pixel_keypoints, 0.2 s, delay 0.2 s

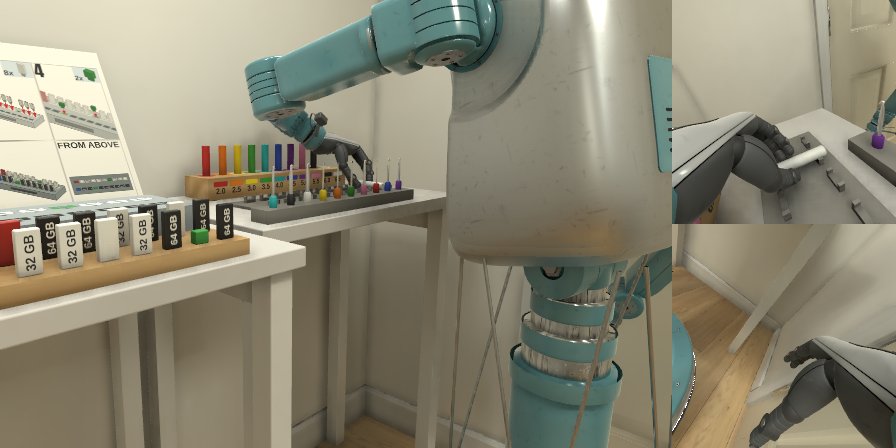R 521 327 1195, -3 98 20, -61 -17 78, 96, tips 15 -12 123, 21 106 124, 4 106 125. L 60 -100 1219, 46 89 -5, -65 29 -70, 20, tips 15 -30 124, 24 -65 125, 7 -64 125. Base. Camera 962, 2 -98 -19

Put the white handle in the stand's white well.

Rt500500500i500500500 L501368500520438503529434497t500495500i500504500m500505500 B500500500
